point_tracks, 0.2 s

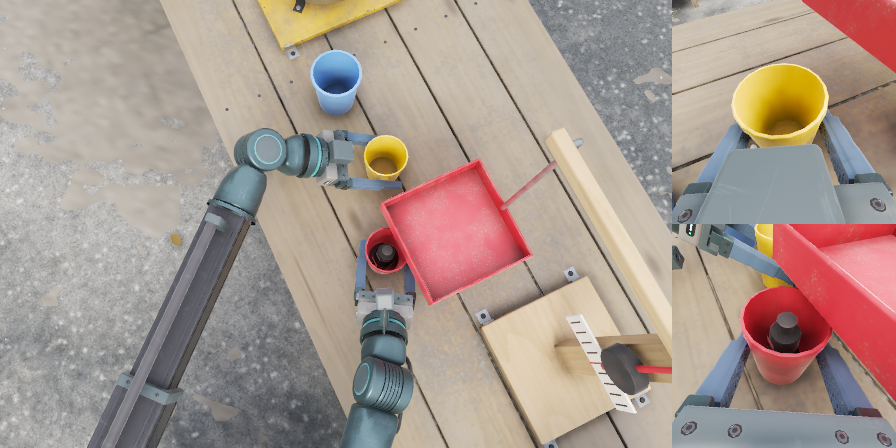R 82 43 916, 8 -74 66, 100 9 -2, 62. L 94 -102 950, 87 3 49, 9 97 -22, 63. Camera 939, 0 -22 -97
0: (383.4, 310.8, 0.837)
1: (359.9, 246.7, 0.917)
2: (409.7, 251.1, 0.915)
10: (328.1, 157.4, 0.892)
11: (392.7, 186.8, 0.941)
12: (387.1, 140.5, 0.960)

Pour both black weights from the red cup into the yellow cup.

0: (383.4, 310.8, 0.837)
1: (361.7, 247.0, 0.917)
2: (407.9, 251.0, 0.916)
10: (327.7, 157.1, 0.892)
11: (392.0, 184.3, 0.943)
12: (386.9, 142.4, 0.959)
